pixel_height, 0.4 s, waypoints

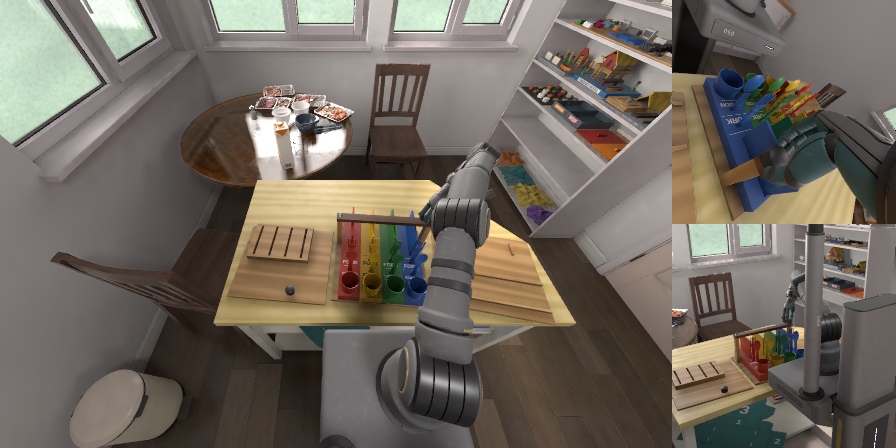R 301 577 483, 0 100 0, -92 0 -40, 26, tips 12 19 105, 17 58 106, 4 59 105. Base. Head 0 52. Camera 752, 0 78 62, 100 0 0

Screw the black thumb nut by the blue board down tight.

R431217175500500500482t501507498i500491498m500494499 B500500500
